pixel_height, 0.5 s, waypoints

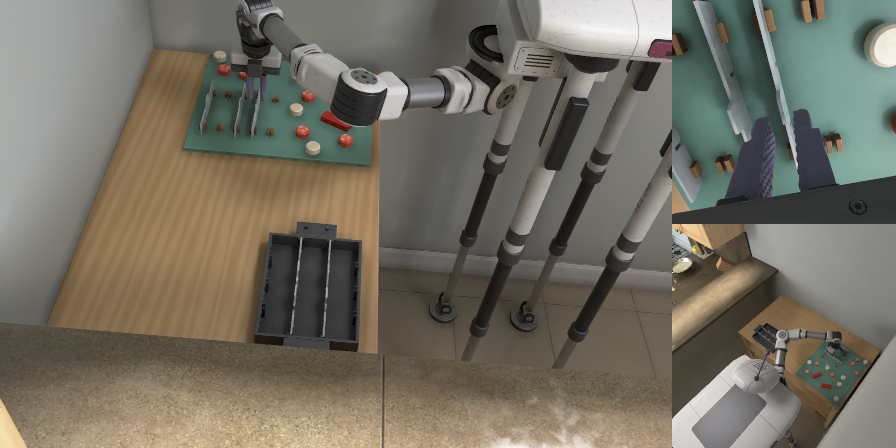R -108 1057 1380, 0 100 0, 100 0 -5, 16. Base. Camera 1140, 6 74 68, 100 -8 0

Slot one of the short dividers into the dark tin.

R256107038500500500500
